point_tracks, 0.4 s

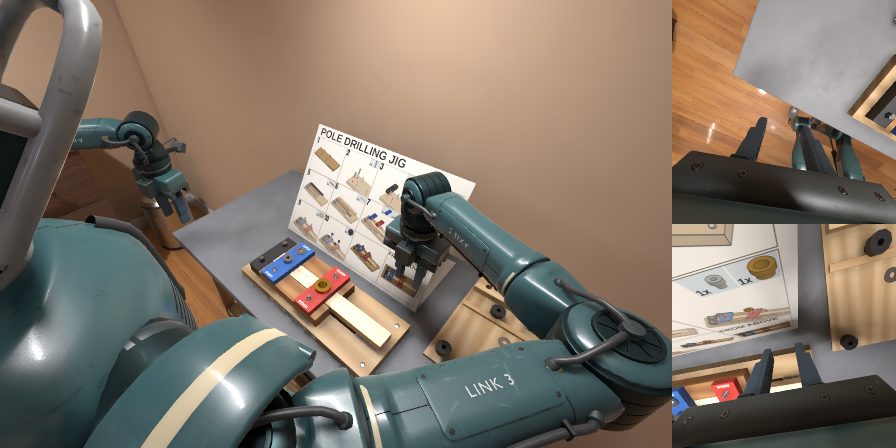R 148 107 652, 1 75 66, 73 44 -52, 30. L -379 -24 761, 2 75 66, 88 30 -37, 47. Base. Camera 618, -2 -75 -66
0: (416.9, 232.5, 0.573)
1: (397.5, 269.1, 0.665)
2: (418.4, 282.2, 0.639)
10: (155.6, 169.3, 0.682)
11: (185.0, 217.2, 0.748)
12: (165.3, 209.1, 0.773)
base: (0.000, 0.000, 0.000)

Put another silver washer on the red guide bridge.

0: (475.1, 249.0, 0.541)
1: (446.9, 285.5, 0.633)
2: (471.2, 299.8, 0.606)
10: (155.5, 169.1, 0.682)
11: (184.9, 217.0, 0.748)
12: (165.3, 208.9, 0.773)
